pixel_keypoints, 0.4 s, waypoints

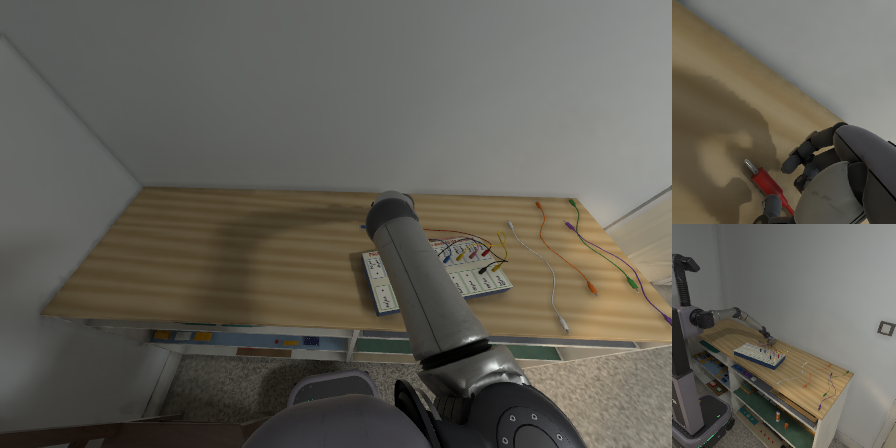R 239 -17 857, 0 61 79, 56 -65 51, 13, tips 14 21 90, 14 57 91, 5 36 62, -8 34 55. Base. Head -8 52. Camera 674, 0 -61 -79

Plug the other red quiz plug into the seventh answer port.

R568462510559497513562492506t500504500i500495500m500500500r500500500 B500500500 E498500
